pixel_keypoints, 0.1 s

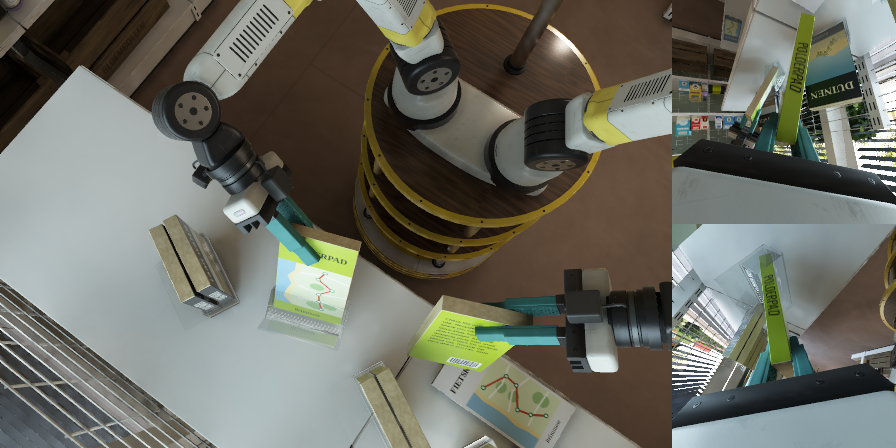R -35 36 805, 59 68 44, 24 -67 70, 21. L 192 124 696, -86 11 49, -19 83 -52, 21. Camera 939, -1 -24 -97

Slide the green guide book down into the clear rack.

R416469477470557494474541475 L752640500649655507650634492
